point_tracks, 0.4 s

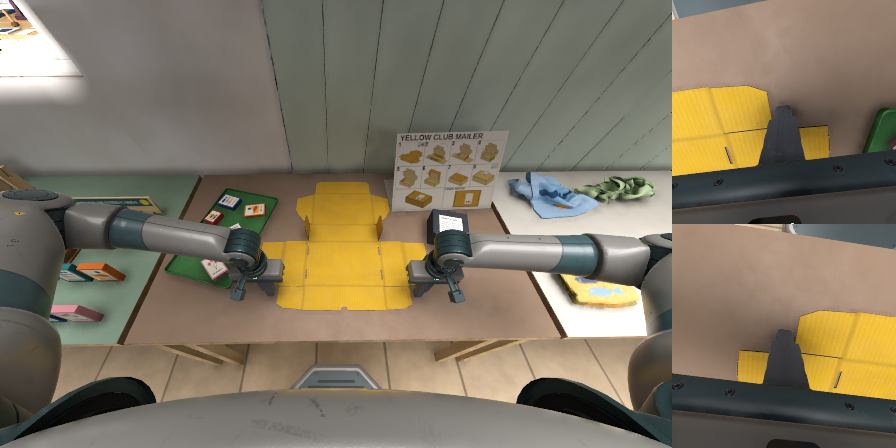R 252 210 728, -2 60 80, -100 -2 -1, 0. L -202 207 730, 2 60 80, -100 1 1, 0. Base. Head 0 53. Camera 1547, 0 -60 -80
0: (430.1, 274.8, 0.632)
1: (420.1, 291.4, 0.728)
2: (413.6, 291.3, 0.727)
10: (258.9, 273.4, 0.634)
11: (266.3, 290.2, 0.730)
12: (272.8, 290.1, 0.730)
base: (0.000, 0.000, 0.000)
head: (0.002, 0.921)

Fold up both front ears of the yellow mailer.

0: (429.0, 276.9, 0.640)
1: (419.3, 293.1, 0.736)
2: (412.8, 293.0, 0.736)
10: (259.8, 275.6, 0.643)
11: (267.1, 292.0, 0.739)
12: (273.5, 291.9, 0.738)
head: (0.003, 0.921)
